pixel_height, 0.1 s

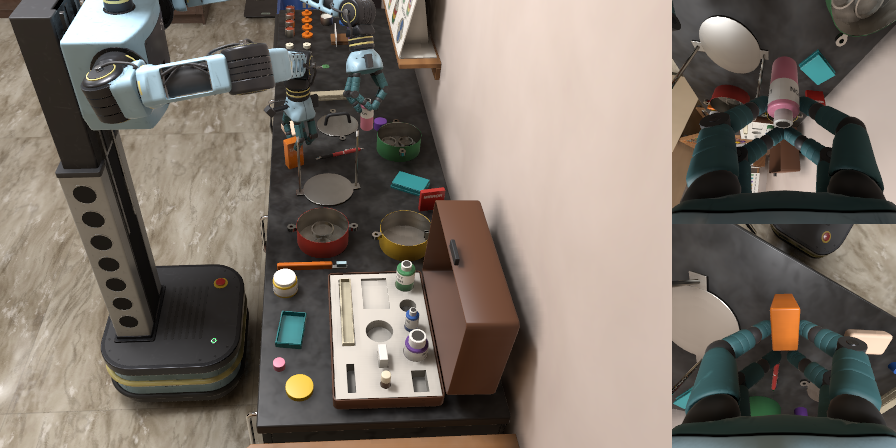R -92 940 1350, 0 100 0, -48 0 88, 21, tips 19 -18 130, 19 20 130, -19 11 128, -19 -11 128. L 83 812 1310, 15 87 -48, 95 0 30, 25, tips 18 20 130, 19 -21 131, -19 -6 126, -19 6 126. Base. Camera 1013, 0 68 74, 100 0 0

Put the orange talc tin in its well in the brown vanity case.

R299140073500500500484t500514495i500477490m500486493r500514493 L368106201500500500486t500485495i500524490m500507496r500492496 B500500500
